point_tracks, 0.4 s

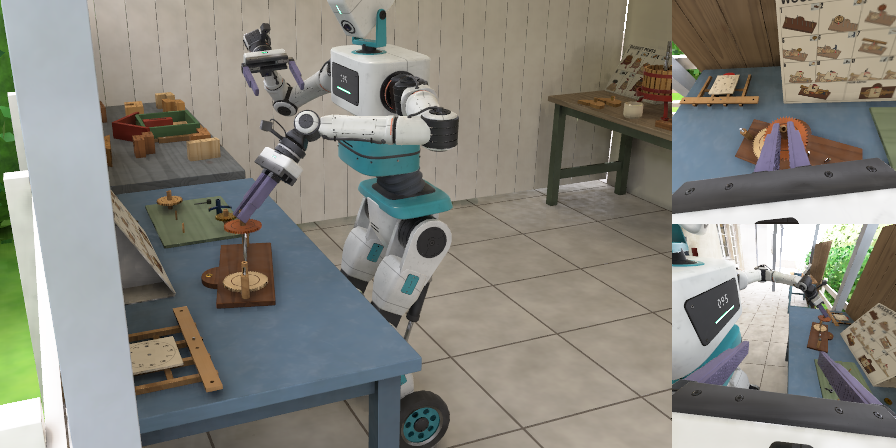R -168 -403 2294, 34 68 -65, -94 18 -30, 128. L -216 -21 1785, -59 80 -8, -51 -30 80, 13. Base. Camera 784, -1 -93 -36
0: (266.6, 64.0, 2.371)
1: (301.8, 83.3, 2.316)
2: (253.8, 89.6, 2.272)
10: (272.2, 172.2, 1.795)
11: (237.9, 211.8, 1.798)
12: (243.9, 215.9, 1.772)
base: (0.000, 0.000, 0.000)

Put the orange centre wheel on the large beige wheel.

0: (266.6, 64.0, 2.372)
1: (301.8, 83.3, 2.316)
2: (253.7, 89.7, 2.272)
10: (272.8, 177.2, 1.799)
11: (239.4, 217.1, 1.797)
12: (243.0, 219.7, 1.781)
